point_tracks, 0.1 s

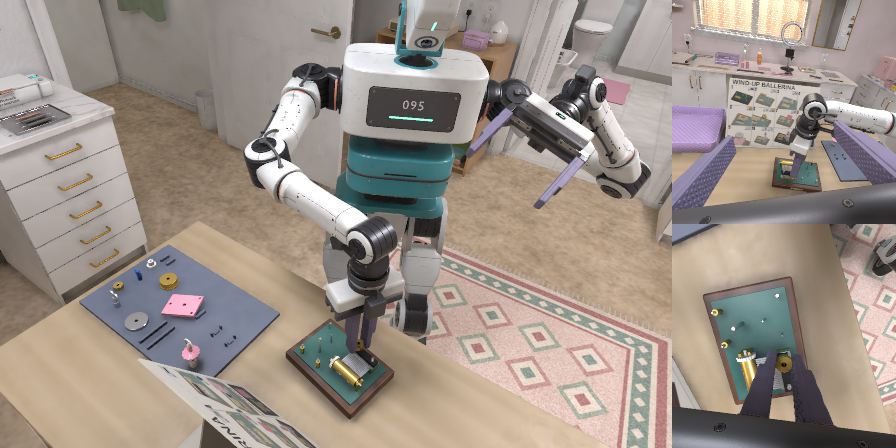R 43 227 830, -5 78 62, 90 -23 37, 20. L 286 -84 722, -69 62 -36, -72 -64 27, 128. Base. Camera 1562, 6 -78 -62
0: (363.1, 299.3, 0.755)
1: (348.2, 344.8, 0.822)
2: (366.5, 337.9, 0.837)
10: (543.5, 133.6, 0.766)
11: (470.6, 146.7, 0.742)
12: (543.7, 200.8, 0.702)
base: (0.000, 0.000, 0.000)

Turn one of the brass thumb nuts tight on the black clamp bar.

0: (363.3, 299.1, 0.755)
1: (352.1, 341.2, 0.829)
2: (362.8, 341.5, 0.830)
10: (543.5, 133.6, 0.766)
11: (470.6, 146.7, 0.742)
12: (543.7, 200.9, 0.702)
